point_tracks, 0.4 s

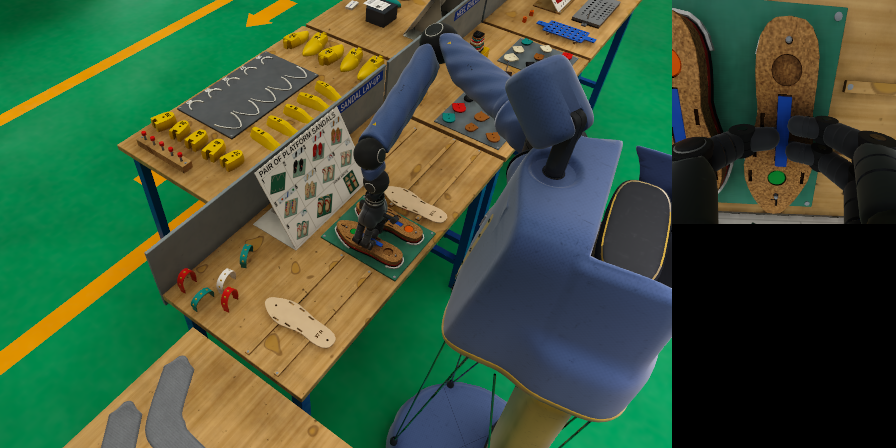R 114 51 1882, -1 67 74, -60 59 -54, 7, tips 0 -16 159, 15 13 160, -15 13 160. Base. Camera 1484, 0 -67 -74
0: (372.4, 213.6, 1.792)
1: (372.5, 236.4, 1.889)
2: (367.9, 241.4, 1.874)
3: (0.000, -0.016, 0.159)
4: (0.015, 0.013, 0.160)
5: (-0.015, 0.013, 0.160)
base: (0.000, 0.000, 0.000)

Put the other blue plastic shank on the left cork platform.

0: (372.0, 215.7, 1.798)
1: (372.0, 238.1, 1.895)
2: (367.6, 242.8, 1.882)
3: (0.000, -0.016, 0.158)
4: (0.015, 0.013, 0.159)
